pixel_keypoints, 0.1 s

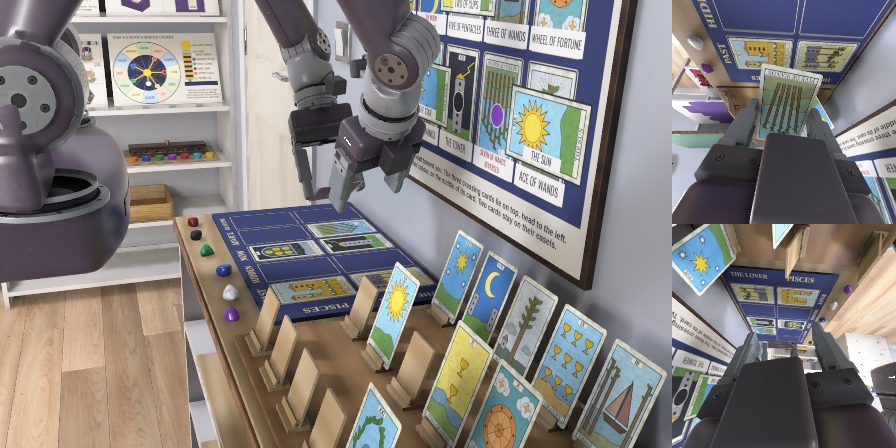R 40 -45 910, -14 61 78, -86 31 -41, 76. L -3 -58 1068, 20 97 -11, 97 -18 18, 70. Base. Camera 481, 2 -94 -34

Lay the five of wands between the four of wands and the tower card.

R563361440575450445526501432 L494343510533447509481461531 B500500500
